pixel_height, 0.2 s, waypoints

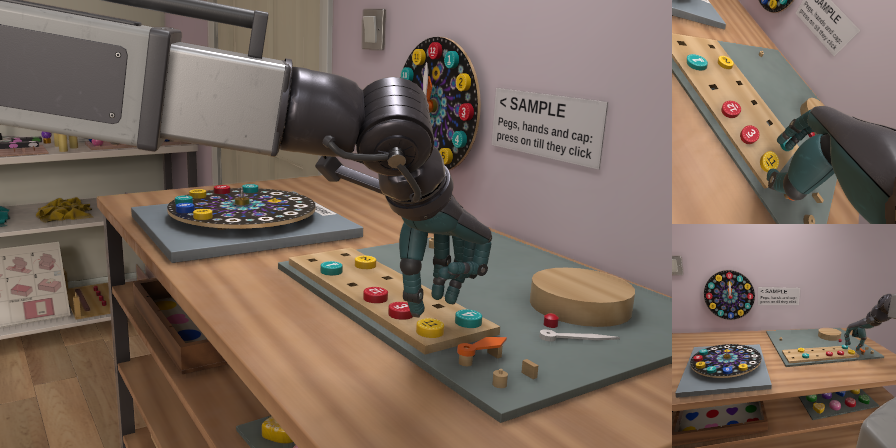R 111 286 716, -1 100 0, 65 0 76, 39, tips 15 21 122, 24 74 123, 6 75 123, -9 31 78, -18 33 70. Base. Camera 350, 1 27 96, 100 -2 0

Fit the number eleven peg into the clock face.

R431299060500500500501t499500500i500500500m500500500r500500499l500500501 B500500500
